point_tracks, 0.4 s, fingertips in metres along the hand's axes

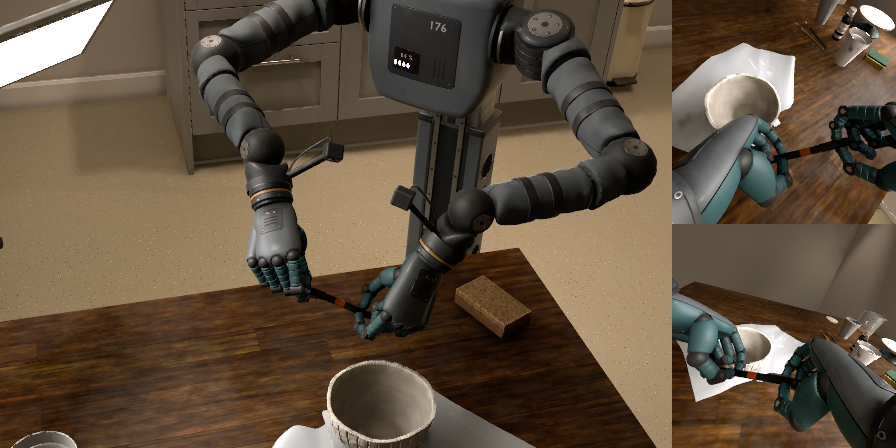R -41 103 1349, 31 89 33, -10 38 -92, 0, tips 17 36 105, 19 56 108, 6 32 76, -10 43 55, -22 37 54. L 29 126 1364, -65 31 69, 12 -86 50, 0, tips 15 -37 105, 19 -57 108, 6 -44 66, -10 -40 59, -24 -39 93. Camera 1012, 4 -81 -59
0: (277.4, 220.3, 1.310)
1: (306.7, 293.9, 1.359)
2: (304.8, 300.3, 1.340)
3 thumb: (0.017, 0.036, 0.105)
4 index: (0.019, 0.056, 0.108)
5 middle: (0.006, 0.032, 0.076)
6 ring: (-0.010, 0.043, 0.055)
7 little: (-0.022, 0.037, 0.054)
10: (416.3, 290.6, 1.281)
11: (356.5, 306.2, 1.369)
12: (354.9, 319.0, 1.359)
13 thumb: (0.015, -0.037, 0.105)
14 index: (0.019, -0.057, 0.108)
15 middle: (0.006, -0.044, 0.066)
16 ring: (-0.010, -0.040, 0.059)
17 little: (-0.024, -0.039, 0.093)

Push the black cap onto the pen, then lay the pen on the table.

0: (284.3, 222.8, 1.312)
1: (313.0, 295.7, 1.362)
2: (311.5, 302.2, 1.344)
3 thumb: (0.020, 0.051, 0.098)
4 index: (0.022, 0.040, 0.098)
5 middle: (0.006, 0.035, 0.085)
7 little: (-0.021, 0.037, 0.055)
10: (410.6, 286.1, 1.281)
11: (350.8, 301.0, 1.369)
12: (348.8, 313.7, 1.358)
13 thumb: (0.020, -0.049, 0.097)
14 index: (0.022, -0.043, 0.099)
16 ring: (-0.010, -0.040, 0.060)
17 little: (-0.020, -0.040, 0.094)
